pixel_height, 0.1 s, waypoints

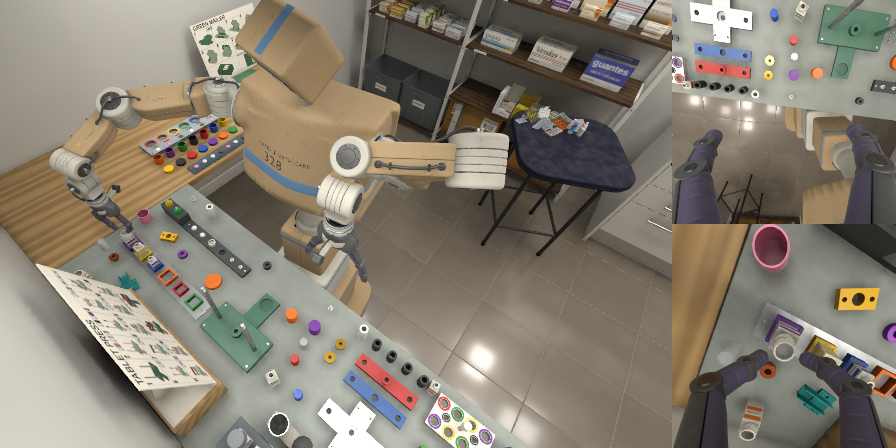R -709 976 694, 0 100 0, 97 0 -24, 32, tips 0 -25 146, 0 24 146. L 27 686 402, 0 100 0, -87 0 48, 126, tips 0 75 146, 0 -74 147. Base. Camera 1081, 3 80 60, 100 -4 0

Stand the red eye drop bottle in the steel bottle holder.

R120227109500500500499t500500500i500500500 L336265389500500500500t500494500i500506500 B500500500
